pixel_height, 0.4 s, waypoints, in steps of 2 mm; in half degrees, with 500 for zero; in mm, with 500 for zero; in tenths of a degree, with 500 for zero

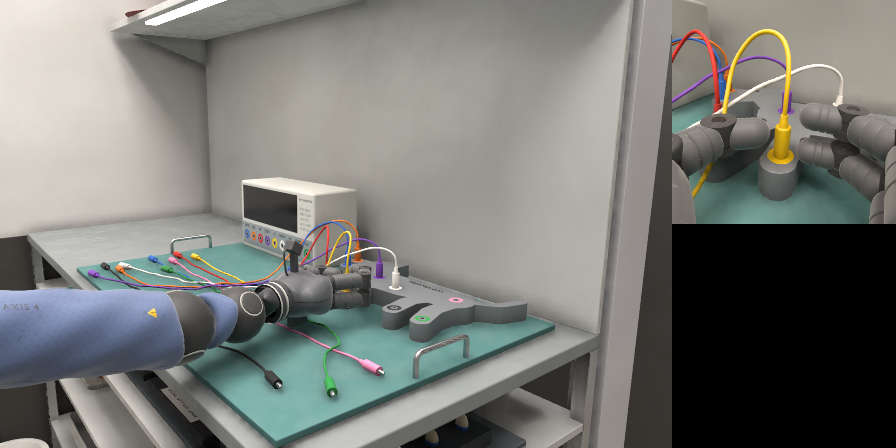R 22 273 921, 59 2 80, 81 0 -59, 21, tips 0 -22 159, 15 21 160, -15 21 160. Base. Camera 1230, 0 19 98, 100 0 0

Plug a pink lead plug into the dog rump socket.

R334268493460476499499t500500500i500500500m500500501 B500500500
